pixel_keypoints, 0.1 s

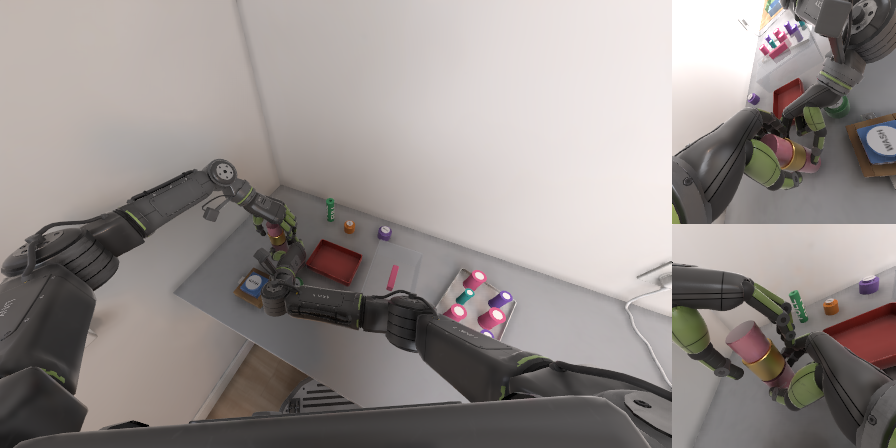R -174 68 710, -58 -19 79, 76 -49 43, 39, tips 16 20 124, 24 74 126, 5 73 125, -10 43 56, -22 42 51. L -178 30 668, 0 64 77, -99 -10 8, 66, tips 15 -6 124, 21 -87 125, 4 -88 125, -13 -88 122, -27 -90 109. Base. Head -3 50. Camera 638, 0 -65 -76

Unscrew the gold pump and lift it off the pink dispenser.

R461549504439537508450526499t503539486i498479495m500482494r500500500l500500500 L430472502431505515450521488t500489500i500511500m500511500r500510500l500512500 E501500
